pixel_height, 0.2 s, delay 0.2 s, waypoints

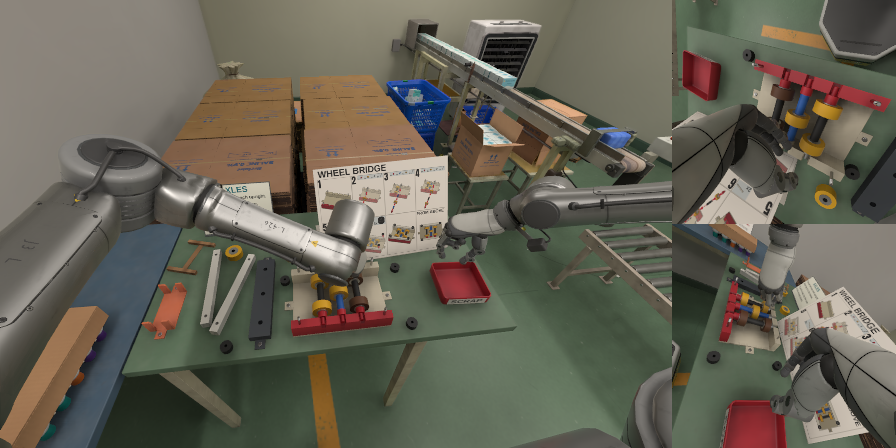R 288 514 421, 0 100 0, -92 0 40, 18, tips 15 27 134, 16 75 136, 7 47 80, -11 43 71. L -19 539 424, -56 64 53, -71 -70 9, 34, tips 14 -25 134, 25 -75 136, 7 -76 136, -11 -44 71. Base. Camera 667, 0 69 72, 100 0 0

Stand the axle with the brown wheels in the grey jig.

R452256153500499500499t499500500i500499500m500500500r500500500 L347266122499481507501t500501500i500500500m500499499r500500500 B500500500
